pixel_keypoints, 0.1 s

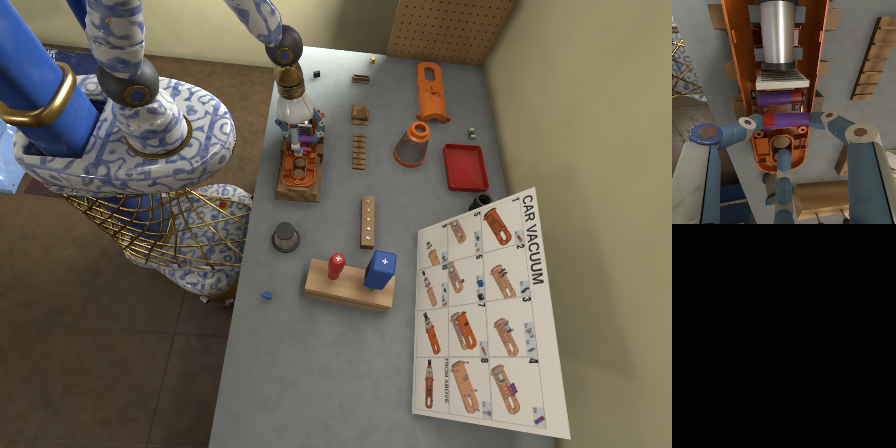R -89 -208 887, 5 56 83, 83 43 -34, 51, tips 0 -33 146, 33 19 146, -26 15 145. Base. Camera 1582, 8 -44 -90

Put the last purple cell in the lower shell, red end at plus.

R457320505457373502473385507t500506498i494492498m500500500
